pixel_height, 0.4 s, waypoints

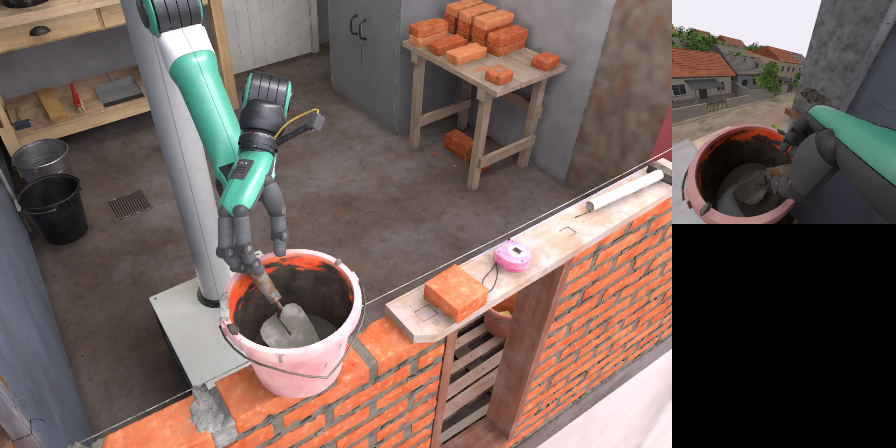R -136 634 663, 20 92 -33, -56 -17 -81, 43, tips 21 26 153, 30 89 155, 6 90 154. Camera 910, -2 65 76, 100 3 0

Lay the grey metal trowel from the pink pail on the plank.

R263257274501501501501t500500500i500501500m500500500
